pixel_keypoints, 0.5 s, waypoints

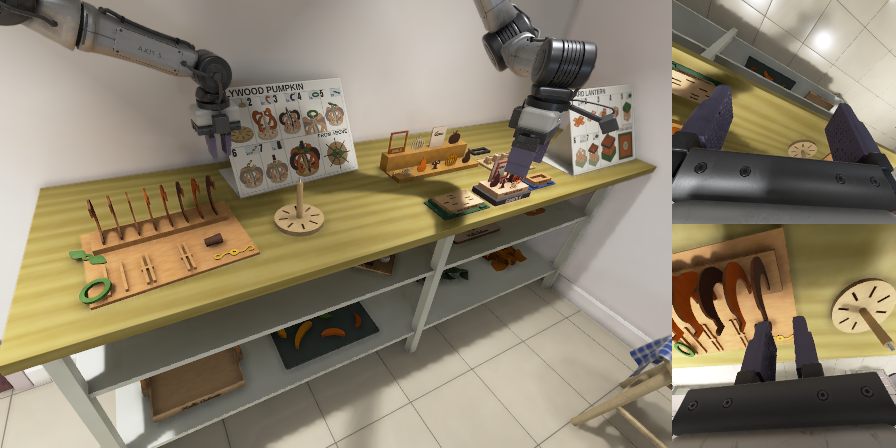R -273 -175 829, -7 80 59, 84 -27 47, 20. L 366 -121 681, -7 84 54, -65 37 -66, 94. Base. Camera 555, 7 -81 -59

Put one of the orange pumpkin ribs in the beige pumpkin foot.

R377317509375396508392391508 L711309500 B500500500
